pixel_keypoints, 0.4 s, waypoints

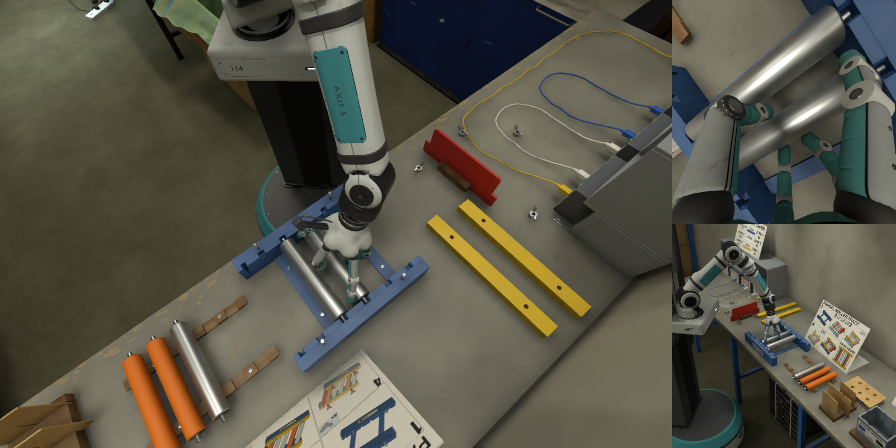R -1 79 700, -22 59 78, 77 -38 51, 47, tips 0 -33 146, 92 -30 144, 18 25 145, -18 25 146, -92 -30 143. Camera 721, -7 -44 -90

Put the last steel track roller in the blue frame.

R514493466487553467512531473t500498501i519494488m502502501r498502501l481494486
